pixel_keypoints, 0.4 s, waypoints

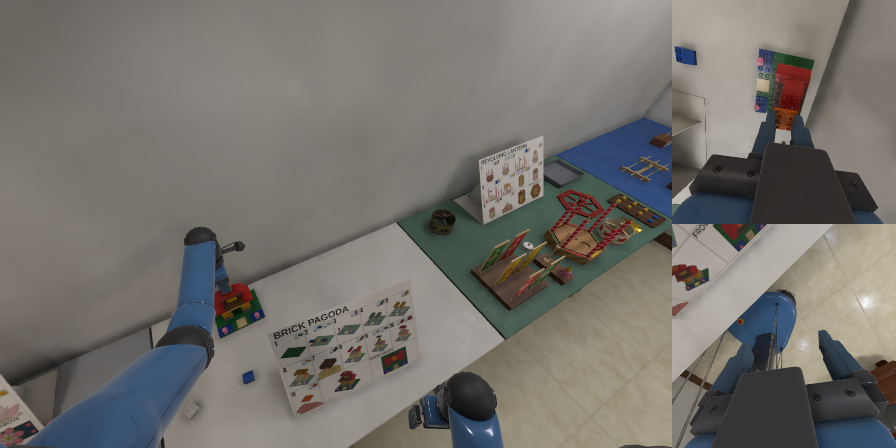R 221 438 649, 0 68 73, 100 2 -2, 94. L -356 197 936, 0 69 73, -49 -63 60, 24. Base. Camera 991, 0 -68 -73

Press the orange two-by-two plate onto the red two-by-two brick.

R614776499 L377557507388586499389592515 B500500500
